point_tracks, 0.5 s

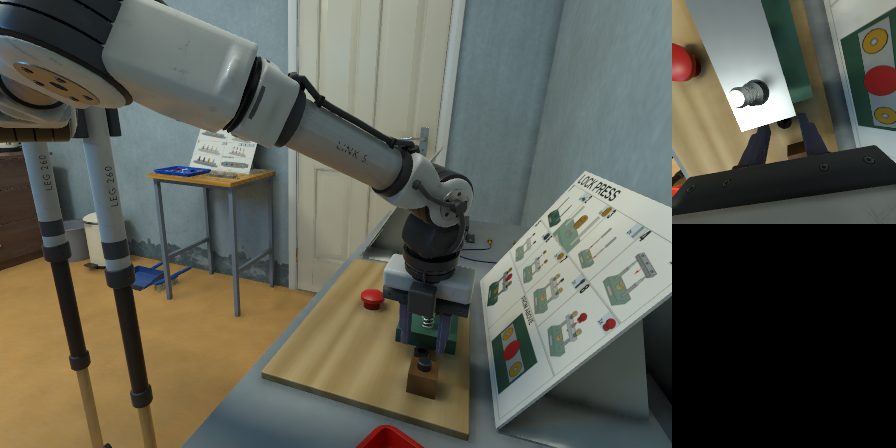R 127 166 521, 4 90 44, 91 15 -39, 40. Base. Camera 352, 4 -95 -29
0: (428.4, 267.8, 0.469)
1: (402.1, 331.8, 0.533)
2: (443.3, 343.2, 0.510)
base: (0.000, 0.000, 0.000)

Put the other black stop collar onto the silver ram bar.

0: (426.8, 280.6, 0.474)
1: (401.1, 342.4, 0.539)
2: (441.8, 354.0, 0.516)
